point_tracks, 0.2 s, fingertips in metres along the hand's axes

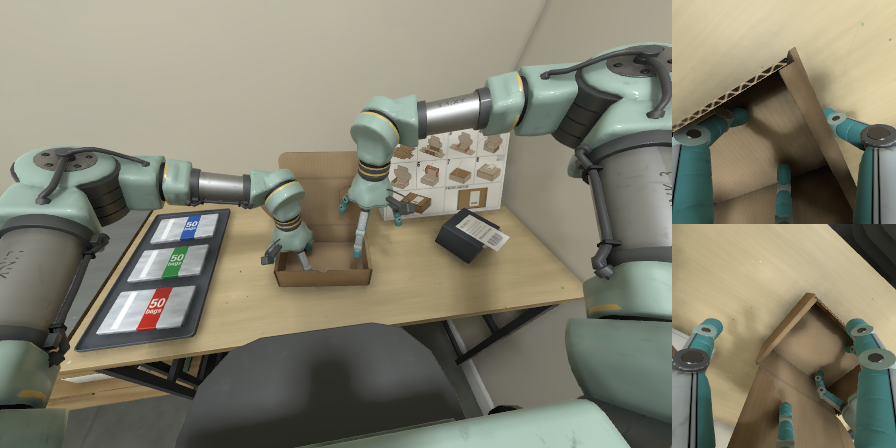R 73 6 543, 1 70 72, -98 14 -13, 142, tips 0 -82 147, 71 41 147, -70 43 147. L -105 101 619, 2 70 72, -100 5 -2, 89, tips 0 52 146, 45 -26 146, -45 -26 146. Base. Camera 530, 0 -70 -72
0: (370.5, 184.8, 0.457)
1: (396.8, 220.7, 0.553)
2: (332.3, 230.4, 0.532)
3 thumb: (0.000, -0.082, 0.147)
4 index: (0.071, 0.041, 0.147)
5 middle: (-0.070, 0.043, 0.147)
10: (289.9, 230.4, 0.533)
11: (277.4, 260.6, 0.618)
12: (316.7, 258.6, 0.620)
13 thumb: (0.000, 0.052, 0.146)
14 index: (0.045, -0.026, 0.146)
15 middle: (-0.045, -0.026, 0.146)
base: (0.000, 0.000, 0.000)

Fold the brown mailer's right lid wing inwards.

0: (379.6, 190.8, 0.443)
1: (404.2, 225.3, 0.543)
2: (339.6, 238.1, 0.515)
4 index: (0.071, 0.042, 0.146)
5 middle: (-0.075, 0.043, 0.145)
10: (290.8, 232.4, 0.537)
11: (276.5, 261.9, 0.621)
12: (317.2, 260.5, 0.625)
13 thumb: (0.000, 0.051, 0.146)
14 index: (0.048, -0.027, 0.147)
15 middle: (-0.049, -0.028, 0.147)
